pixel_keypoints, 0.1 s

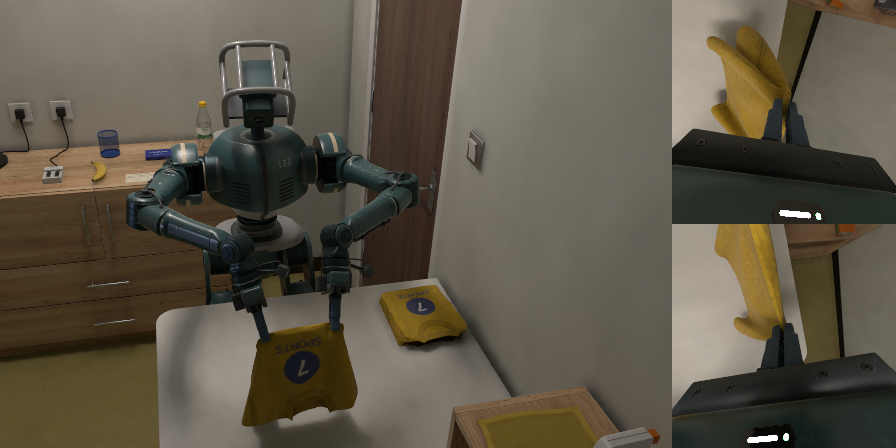R -162 254 1550, 28 95 11, 22 5 -97, 4. L -4 236 1587, -2 98 -17, 20 -16 -97, 7. Base. Camera 2077, 3 -86 -51

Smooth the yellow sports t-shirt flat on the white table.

R413593502428667499429669504 L499575502499651504496652500
